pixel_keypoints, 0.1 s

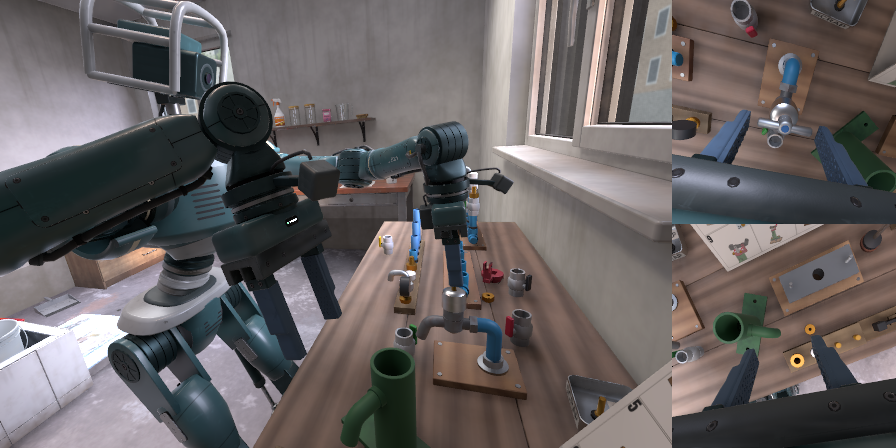R -24 102 313, 35 93 11, -48 28 -83, 59. L 203 75 530, 19 95 25, -31 30 -90, 72. Base. Camera 1222, -9 -96 -28

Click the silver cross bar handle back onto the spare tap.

R432484500 L608473506617593506616557504 B500500500
